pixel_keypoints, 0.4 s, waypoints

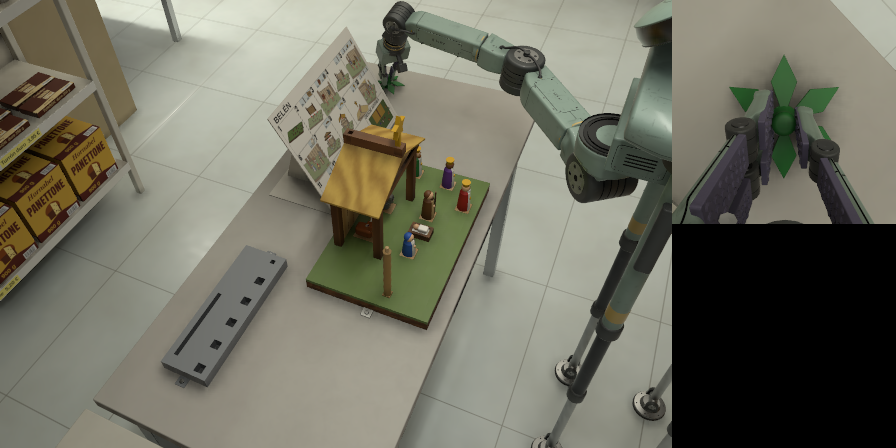R 156 -451 1872, -5 39 92, 95 -28 17, 16. Base. Camera 1142, -7 -67 -74

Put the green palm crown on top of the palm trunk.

R562223464554265467560263465 B500500500
